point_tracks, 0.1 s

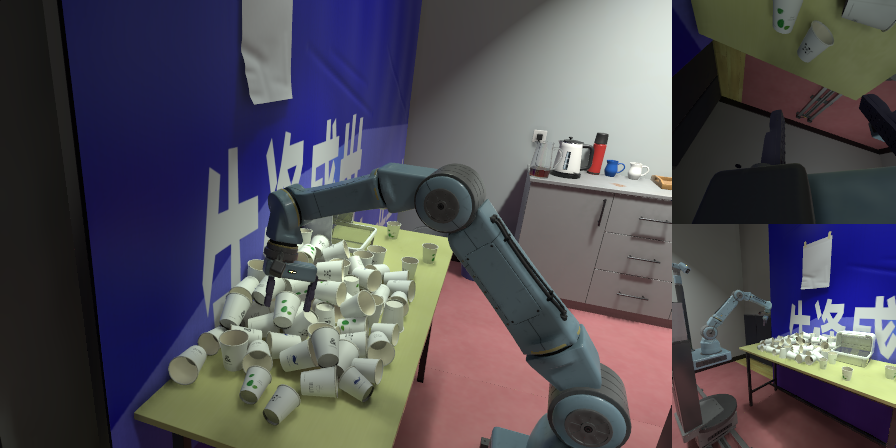R -132 155 978, -22 97 8, 93 19 31, 72. Base. Camera 743, 6 -94 -34
0: (282.3, 242.2, 0.969)
1: (247.5, 296.3, 0.964)
2: (291.6, 302.5, 0.992)
base: (0.000, 0.000, 0.000)

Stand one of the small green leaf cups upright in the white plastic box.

0: (274.1, 244.8, 0.992)
1: (236.9, 295.0, 0.991)
2: (280.3, 305.4, 1.006)
